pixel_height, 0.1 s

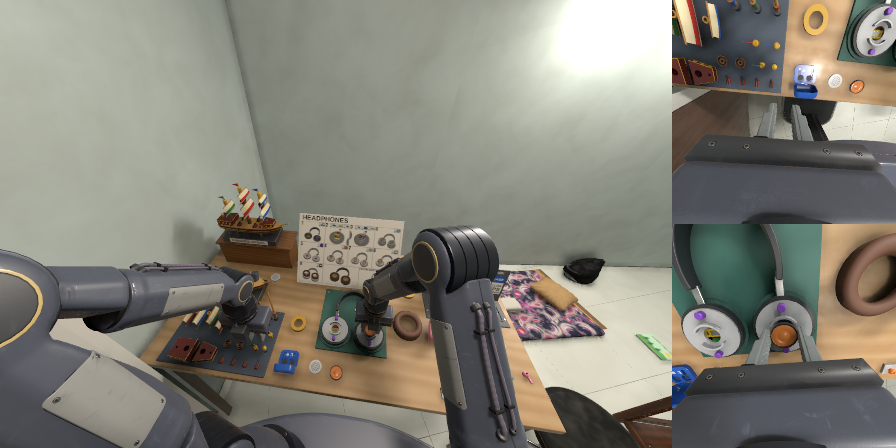R 116 747 364, 0 100 0, 99 0 -14, 39. L -214 611 277, 1 100 0, 99 -1 -12, 21. Base. Camera 809, 0 63 78, 100 0 0

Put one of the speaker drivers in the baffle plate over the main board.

R369329054500502500497 L255335198 B500500500
